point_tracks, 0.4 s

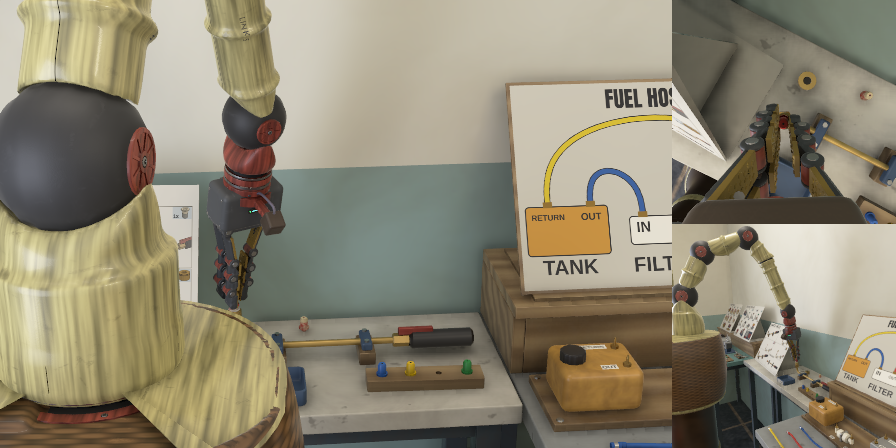R -144 92 1501, -14 82 55, 83 -20 52, 9. Camera 748, -1 -93 -36
0: (241.7, 217.9, 1.435)
1: (224.9, 289.7, 1.494)
2: (242.7, 285.0, 1.509)

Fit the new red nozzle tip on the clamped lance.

0: (247.1, 220.9, 1.443)
1: (227.9, 294.2, 1.495)
2: (241.7, 288.3, 1.513)
